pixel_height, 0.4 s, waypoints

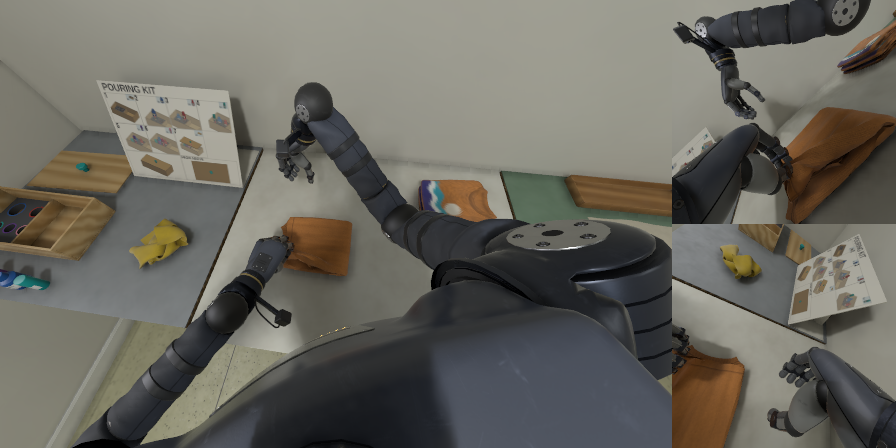R -97 470 418, 22 97 -11, -87 24 43, 46, tips 15 16 124, 21 78 126, 4 78 125, -13 78 122, -28 80 109. L -133 573 240, 13 87 48, -34 50 -80, 0, tips 17 -45 122, 21 -58 126, 4 -55 125, -13 -51 121, -27 -52 109. Base. Head -25 60. Camera 639, 0 87 50, 100 0 0

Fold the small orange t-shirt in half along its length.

R300176169500500500499t500500500i500499500m500500500r500500500l500500500 L286256054510488491500t501487495i499513495m499504498r500500500l500499500 B500500500
